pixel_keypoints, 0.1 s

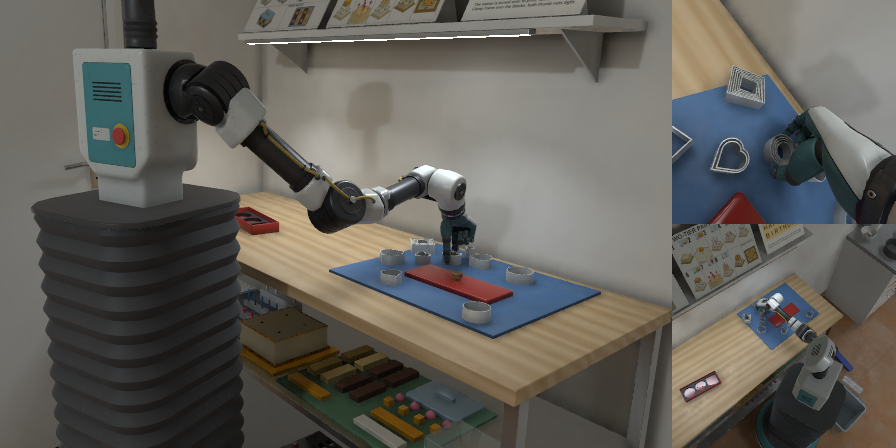R 298 78 1618, -1 97 25, 47 -21 85, 29, tips 15 17 125, 15 77 126, 6 44 66, -10 41 59, -22 40 54. Base. Camera 500, 1 -97 -25

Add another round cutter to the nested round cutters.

R616476500611546504615541496t500503500i501497500m500500500r500500500l500500500
